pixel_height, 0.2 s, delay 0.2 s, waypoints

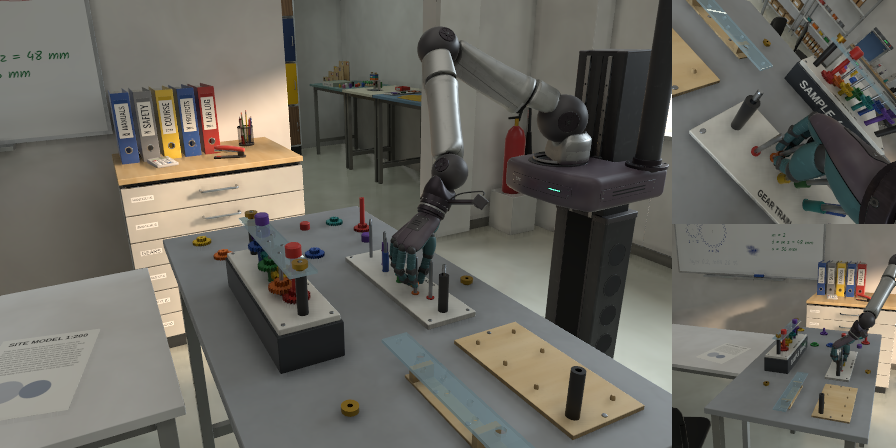R 151 488 1003, 0 100 0, -77 0 -63, 6, tips 16 37 124, 21 59 126, 4 58 125, -13 53 121, -28 56 110. Base. Camera 532, -1 34 94, 100 4 0

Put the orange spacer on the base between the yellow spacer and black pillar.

R416285029500501500507t500495500i500504500m500504501r500505500l500505500 B500501500
